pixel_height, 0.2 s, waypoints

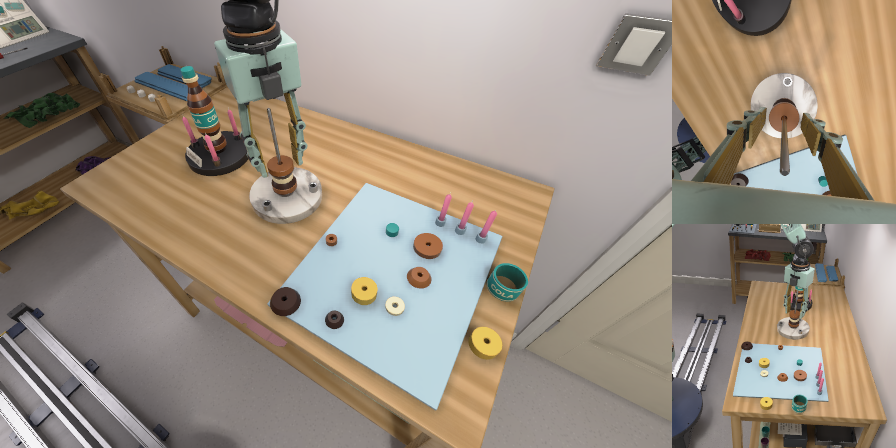R -139 445 567, 0 100 0, 88 0 47, 70. Camera 567, -2 76 64, 100 3 0

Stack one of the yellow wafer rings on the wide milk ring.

R282160133499500500499
